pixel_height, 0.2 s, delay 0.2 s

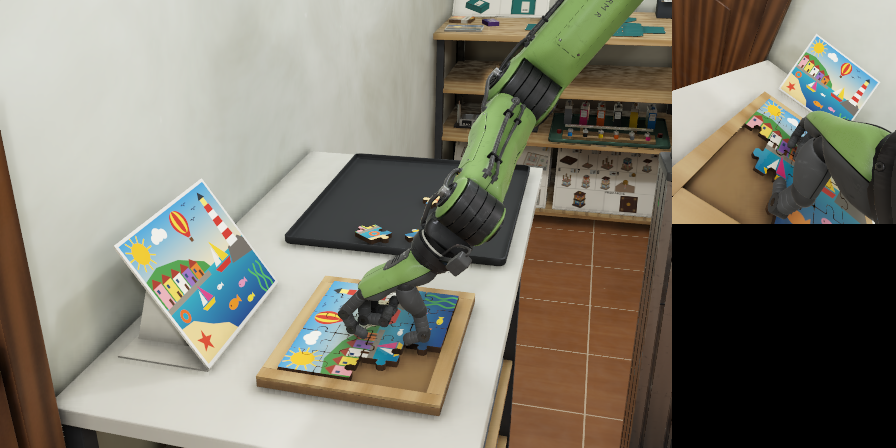R 50 594 941, -2 100 -3, -96 -1 26, 31, tips 16 15 108, 16 78 108, 7 44 74, -10 40 66. Base. Camera 623, -1 40 91, 100 3 0

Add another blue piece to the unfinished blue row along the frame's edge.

R378327042500472509501t500500500i500500500m500500501r500500500 B500500500
